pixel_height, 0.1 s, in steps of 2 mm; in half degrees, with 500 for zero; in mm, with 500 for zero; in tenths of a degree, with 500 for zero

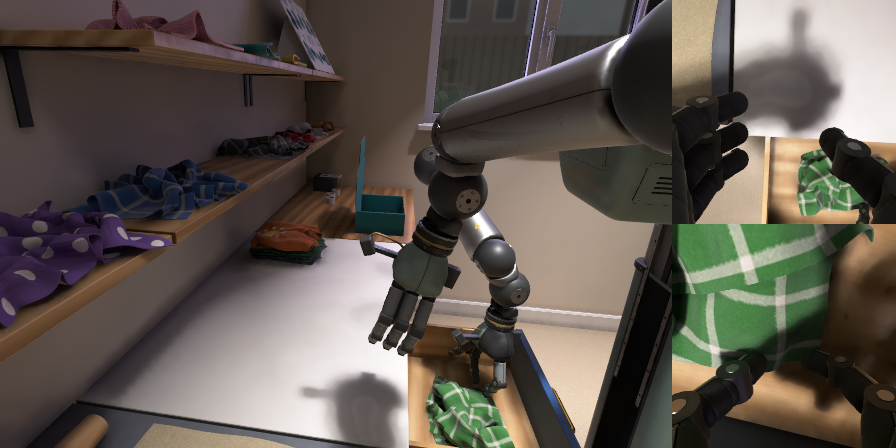R 336 605 713, -11 99 -3, -21 0 98, 22, tips 0 -21 145, 23 99 132, 0 19 146, -23 102 129. L 94 347 530, -31 95 5, 17 0 98, 50, tips 0 35 145, 23 -33 146, 0 -33 147, -23 -33 146. Base. Camera 1268, 1 32 95, 100 -2 0

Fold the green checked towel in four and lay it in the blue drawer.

R480385327500500500501t500500500i500505495m500500500r500500499 L390326461500500500499t500500500i500500500m500500500r500500500 B500500500
